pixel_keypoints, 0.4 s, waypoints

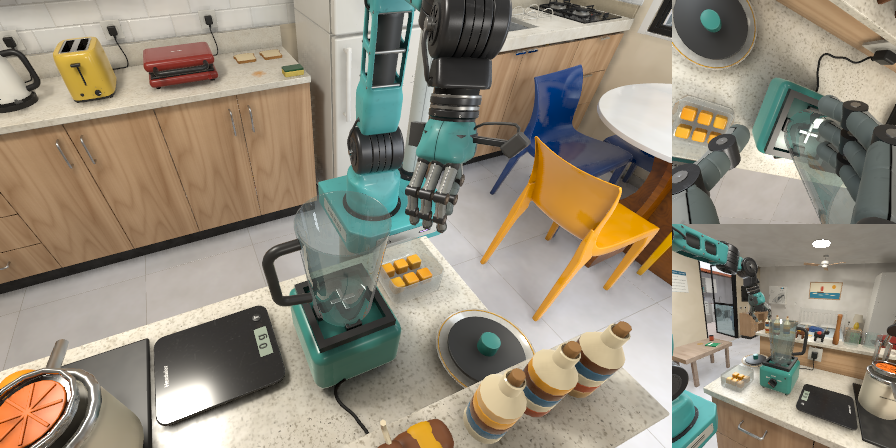R 141 -16 493, -3 92 38, -63 28 -72, 48, tips 0 -32 122, 19 30 123, 0 31 123, -19 30 123. Camera 1546, -1 -73 -68

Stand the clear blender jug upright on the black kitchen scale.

R560294492551429486537440485t500506500i500494500m500494500r500494500
